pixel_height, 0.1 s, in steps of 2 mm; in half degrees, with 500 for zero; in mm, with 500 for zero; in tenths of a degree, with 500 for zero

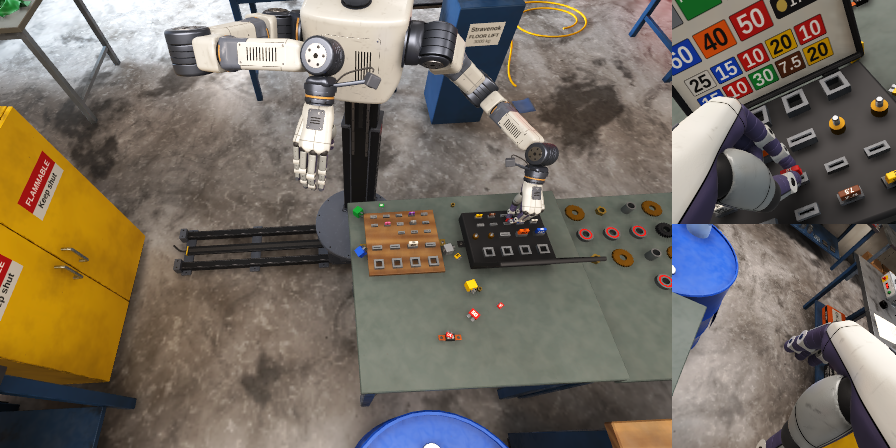R -51 639 526, 0 100 0, -22 0 -98, 96, tips 15 -12 123, 21 106 124, 4 106 125, -13 107 122, -28 104 102. L 534 1056 623, -26 96 -6, -10 4 99, 0, tips 15 -39 124, 16 -54 125, 7 -44 63, -10 -42 56, -22 -41 51. Base. Camera 2019, -3 86 50, 100 4 0

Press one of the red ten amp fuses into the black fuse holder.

R324164690 L510218482500500500500t501488496i502511496m500500500r500500500l500500500
